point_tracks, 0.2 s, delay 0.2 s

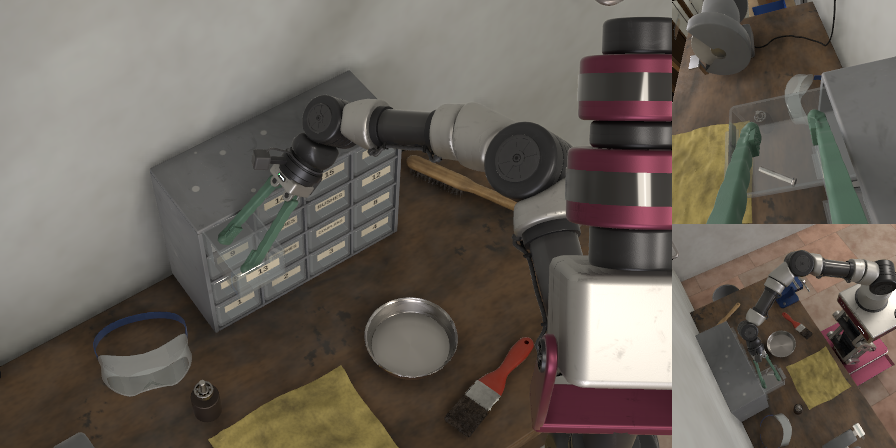R -153 42 1766, -58 75 33, -56 -65 51, 54. Camera 1702, -1 -61 -80
0: (280.9, 191.9, 1.727)
1: (250.3, 265.2, 1.747)
2: (226.3, 234.1, 1.785)

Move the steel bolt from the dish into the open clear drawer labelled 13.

0: (296.4, 158.4, 1.682)
1: (262.9, 233.7, 1.699)
2: (238.0, 202.2, 1.737)
